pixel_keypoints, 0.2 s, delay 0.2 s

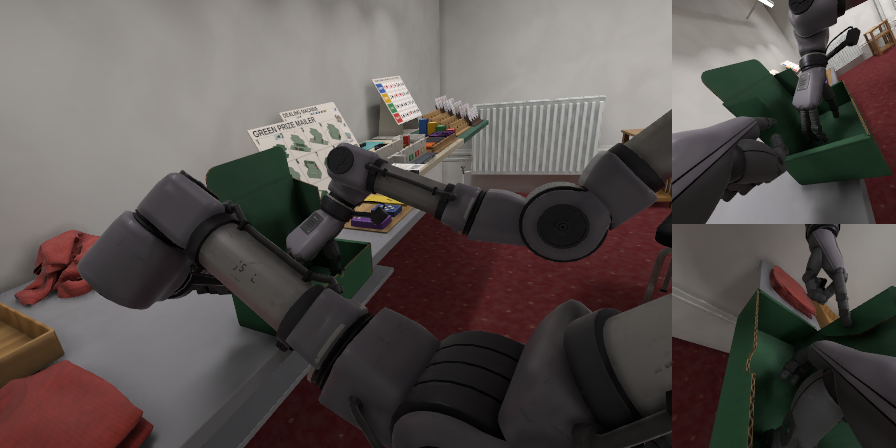R -40 114 703, 2 88 47, -86 25 -44, 66, tips 14 6 124, 24 88 125, 5 88 125, -11 41 64, -27 38 58. L -156 116 565, 10 76 64, 1 64 -77, 0, tips 31 -82 89, 30 -140 101, 5 -40 64, -11 -38 59, -27 -36 54. Base. Camera 1150, -11 -93 -36

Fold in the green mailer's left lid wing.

R477515505498589501460610504t501500500i500500500m500499500r500500499l500500500 L364545429392644435395627437t500500500i501494491m500500500r500500500l500501500 B500500500
